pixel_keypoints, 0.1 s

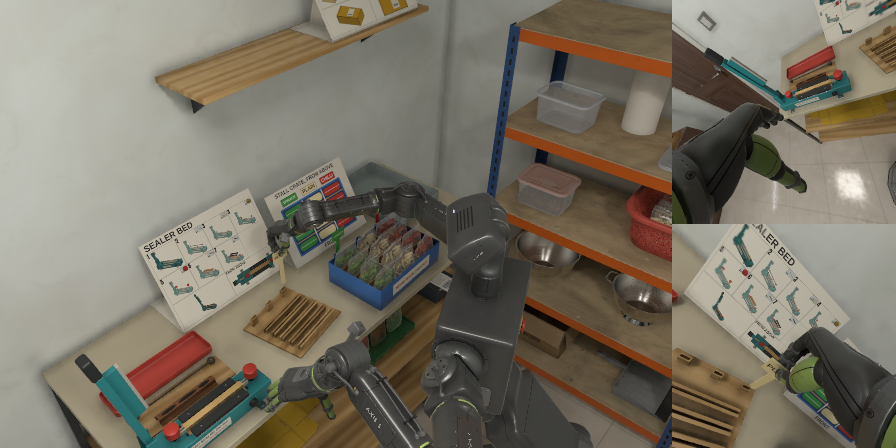R -177 86 1847, -6 75 66, -83 -40 38, 0, tips 15 40 123, 20 53 125, 6 51 124, -10 38 59, -21 39 55. L -65 368 1210, 4 80 60, 93 19 -31, 96, tips 15 12 123, 21 -106 124, 4 -106 125, -13 -107 122, -28 -104 102. Base. Camera 1361, -4 -80 -60

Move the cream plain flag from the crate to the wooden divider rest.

R443498501445543501440540500t506534480i500482491m499483489r500500499l501500500 L463711500494781500442757500 B500500500
